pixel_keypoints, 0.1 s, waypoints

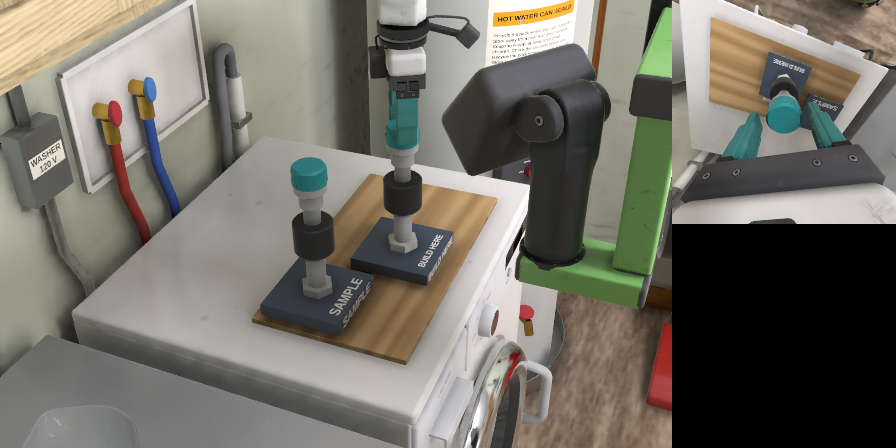R 95 -143 1206, 4 83 56, 7 55 -83, 66. Base. Camera 799, -5 -83 -56

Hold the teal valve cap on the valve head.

R565204488560302496571351481 B500500500
